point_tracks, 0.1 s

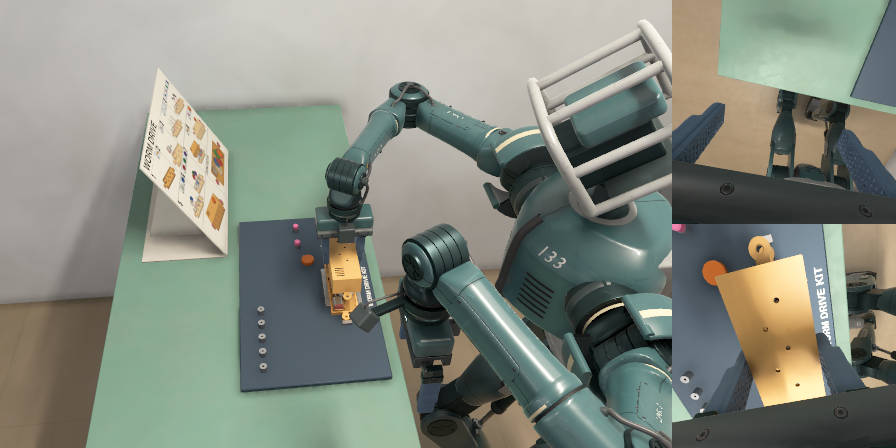R 13 67 1345, -3 75 67, 99 -6 11, 58. L 108 192 876, -2 75 66, -11 -66 74, 110. Base. Camera 1047, 2 -75 -66
0: (343.2, 211.3, 1.265)
1: (322.7, 256.3, 1.341)
2: (359.7, 253.8, 1.349)
10: (425.2, 306.0, 0.796)
11: (405.7, 327.5, 0.924)
12: (425.5, 406.6, 0.827)
base: (0.000, 0.000, 0.000)

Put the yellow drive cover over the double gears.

0: (343.2, 212.4, 1.267)
1: (325.0, 257.1, 1.343)
2: (357.2, 254.9, 1.350)
10: (425.3, 306.0, 0.796)
11: (405.8, 327.5, 0.924)
12: (425.7, 406.6, 0.827)
